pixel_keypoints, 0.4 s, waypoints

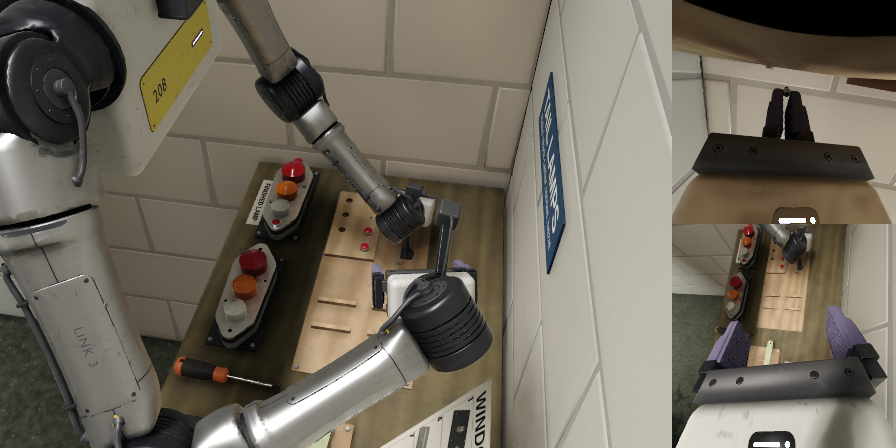R 104 69 832, -4 -18 98, 100 -4 3, 94. L 179 -54 1436, 31 -26 92, -93 -26 24, 7. Camera 1010, -1 -72 -70

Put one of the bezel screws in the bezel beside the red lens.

R598624500 L540483457542480465550489467
